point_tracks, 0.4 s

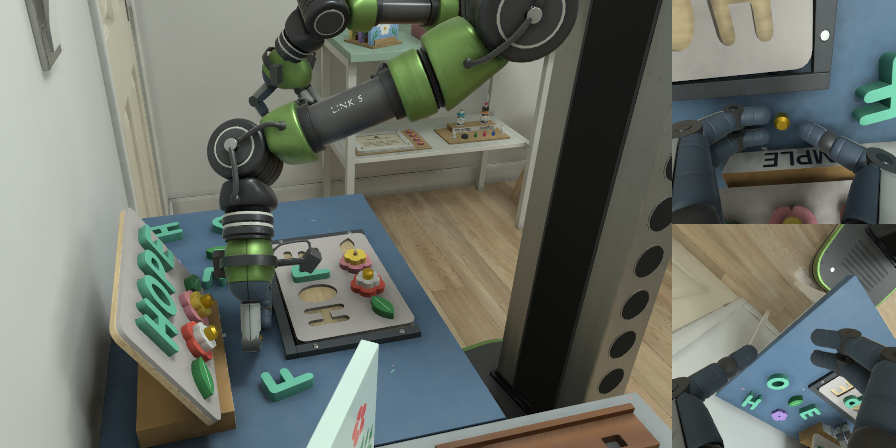R -85 -166 1068, 0 87 50, 91 21 -36, 50, tips 0 -34 131, 12 33 132, -12 33 132. L -102 148 749, 0 87 50, 8 49 -87, 25, tips 0 22 129, 12 -20 130, -12 -20 130. Base. Camera 1268, 0 -87 -50
0: (285.6, 66.1, 1.008)
1: (271.6, 129.1, 1.080)
2: (305.3, 134.9, 1.055)
3: (0.000, -0.034, 0.131)
4: (0.012, 0.033, 0.132)
5: (-0.012, 0.033, 0.132)
10: (248.6, 259.9, 0.690)
11: (254.4, 350.3, 0.730)
12: (255.9, 327.0, 0.769)
13: (0.000, 0.022, 0.129)
14: (0.012, -0.020, 0.130)
15: (-0.012, -0.020, 0.130)
base: (0.000, 0.000, 0.000)

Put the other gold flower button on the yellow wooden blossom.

0: (285.6, 66.1, 1.008)
1: (271.5, 129.1, 1.080)
2: (305.3, 134.9, 1.055)
3: (0.000, -0.034, 0.130)
10: (249.1, 266.7, 0.695)
11: (254.8, 356.1, 0.735)
12: (256.5, 332.8, 0.773)
13: (0.000, 0.021, 0.129)
15: (-0.012, -0.020, 0.131)
